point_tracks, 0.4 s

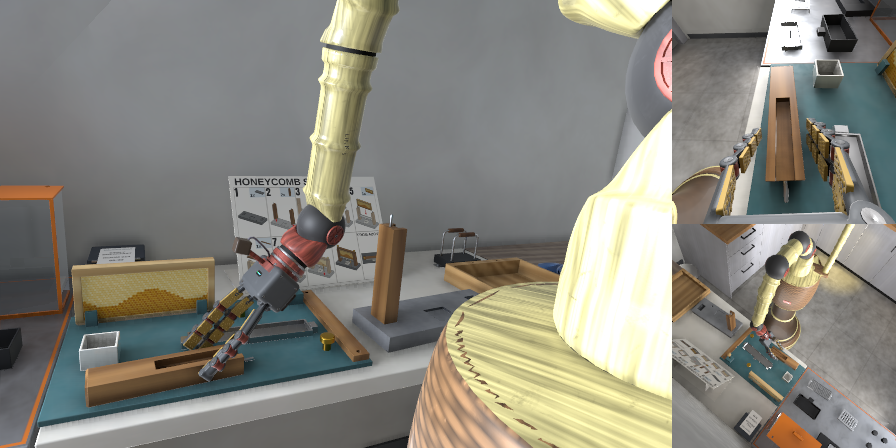R -207 207 692, -66 74 -16, -46 -23 85, 72. Base. Camera 1272, 7 -97 -24
0: (256.5, 295.6, 0.710)
1: (211.3, 368.2, 0.652)
2: (199.1, 339.8, 0.731)
base: (0.000, 0.000, 0.000)

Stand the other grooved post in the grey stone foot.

0: (256.6, 296.3, 0.710)
1: (208.3, 362.2, 0.669)
2: (201.5, 346.1, 0.713)
